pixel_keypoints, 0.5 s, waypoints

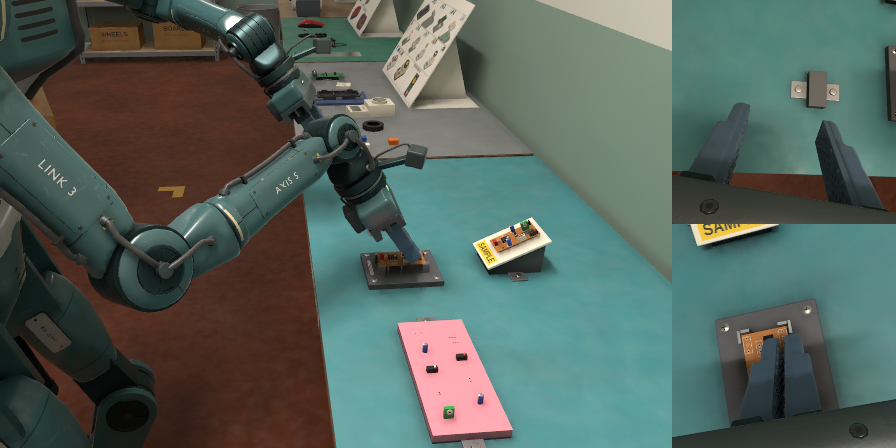R 108 39 896, 55 71 44, 10 46 -88, 4. L -12 -139 1041, 58 73 35, -4 46 -89, 50. Base. Camera 494, 1 -89 -46

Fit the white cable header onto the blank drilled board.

R530456504571541502574550507 L449290500 B500500500
